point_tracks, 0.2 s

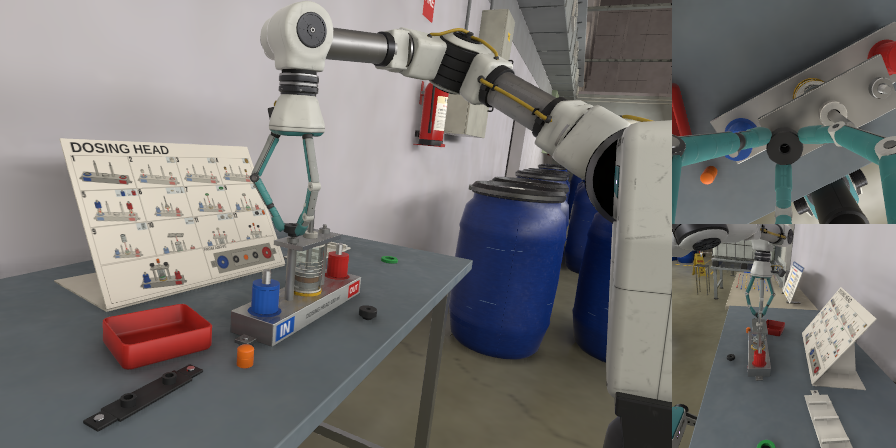R -69 2 726, -6 97 24, 100 4 7, 26, tips 0 -19 199, 17 10 200, -18 10 199. Base. Camera 308, 9 -98 -19
0: (295.3, 149.3, 0.698)
1: (278.0, 223.6, 0.725)
2: (306.9, 224.9, 0.728)
3: (0.000, -0.019, 0.199)
4: (0.017, 0.010, 0.200)
5: (-0.018, 0.010, 0.199)
base: (0.000, 0.000, 0.000)

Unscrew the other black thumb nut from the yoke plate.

0: (295.5, 149.4, 0.699)
1: (284.6, 225.2, 0.718)
2: (300.3, 223.1, 0.738)
3: (0.000, -0.009, 0.195)
4: (0.002, -0.002, 0.193)
5: (0.001, 0.004, 0.192)
